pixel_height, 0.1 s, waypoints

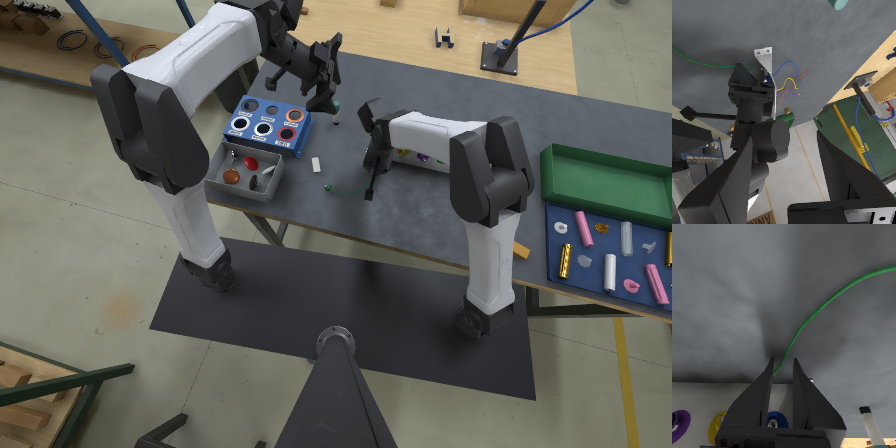R 120 666 434, 10 92 38, -94 -3 33, 22. L -4 442 499, 80 60 7, 12 -27 96, 75. Camera 680, 0 93 36, 100 0 0

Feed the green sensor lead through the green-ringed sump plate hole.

R373171014500500500499 L334096239500500500500
